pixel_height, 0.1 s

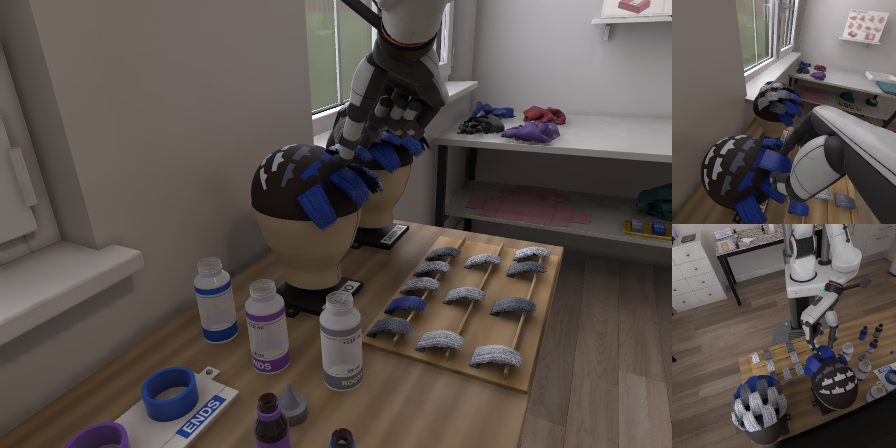R 24 167 680, -41 88 23, 49 -1 87, 18, tips 21 39 176, 22 93 178, 9 63 90, -14 60 80, -31 60 72. Base. Camera 449, -2 39 92, 100 4 0

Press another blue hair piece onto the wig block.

R355145282499500499485t501512497i501488497m500500500r500500500l501500500 B500500500
